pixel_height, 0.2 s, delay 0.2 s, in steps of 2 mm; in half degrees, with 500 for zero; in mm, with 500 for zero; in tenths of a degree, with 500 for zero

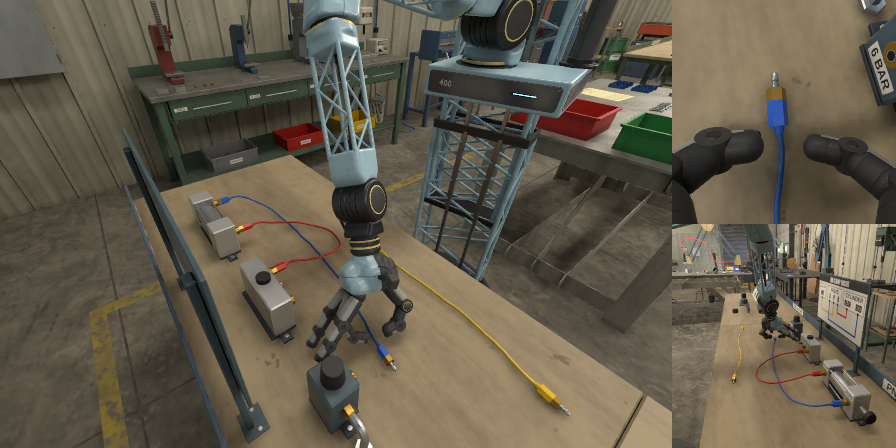R 77 561 365, 12 85 -51, -94 -7 -33, 31, tips 0 -28 158, 30 124 158, 0 26 160, -30 124 157. Base. Camera 1439, 0 60 80, 100 1 0

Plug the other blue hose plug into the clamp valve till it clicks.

R374343427500500500486t500505500i500501499m500492500r500500500 B500500500
